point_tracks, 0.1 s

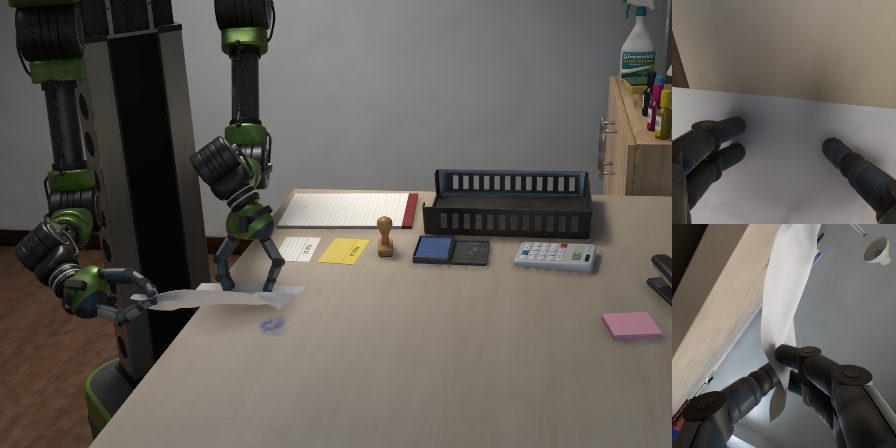R -312 122 1486, 96 6 -27, 15 -93 34, 0, tips 0 -5 145, 12 2 147, -12 3 147. L -164 112 1662, -5 99 13, 97 8 -24, 60, tips 0 39 145, 12 -38 146, -12 -38 147. Camera 714, -6 -93 -36
0: (84.1, 290.6, 1.518)
1: (146.4, 301.8, 1.482)
2: (149.1, 290.4, 1.489)
3: (0.000, -0.005, 0.145)
4: (0.012, 0.002, 0.147)
5: (-0.012, 0.003, 0.147)
10: (249.3, 219.1, 1.647)
11: (267.3, 284.9, 1.652)
12: (226.9, 280.9, 1.671)
13: (0.000, 0.039, 0.145)
14: (0.012, -0.038, 0.146)
15: (-0.012, -0.038, 0.147)

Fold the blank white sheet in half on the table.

0: (86.8, 277.5, 1.523)
1: (148.4, 287.8, 1.485)
2: (152.1, 277.5, 1.496)
3: (0.000, 0.015, 0.134)
4: (0.012, -0.016, 0.137)
5: (-0.012, -0.014, 0.138)
10: (249.5, 220.1, 1.647)
11: (267.8, 285.9, 1.653)
12: (226.7, 281.8, 1.672)
13: (0.000, 0.039, 0.146)
14: (0.012, -0.038, 0.147)
